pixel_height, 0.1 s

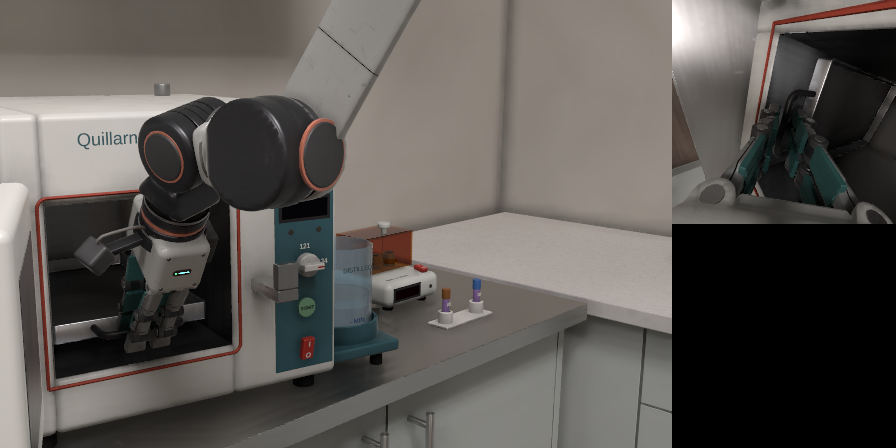R -206 278 850, -31 82 48, -45 -57 69, 18. Camera 398, 0 19 98, 100 0 0

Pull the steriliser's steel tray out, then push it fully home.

R144323120500501500512
